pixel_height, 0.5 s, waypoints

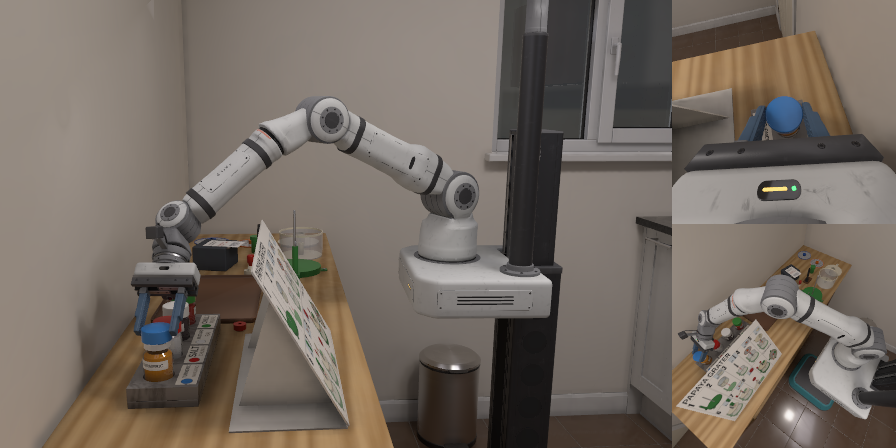R -312 386 1010, -2 70 -72, -100 1 4, 51. Base. Camera 513, 0 19 98, 100 -1 0

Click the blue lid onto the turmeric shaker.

R156333116500500500490 B500500500
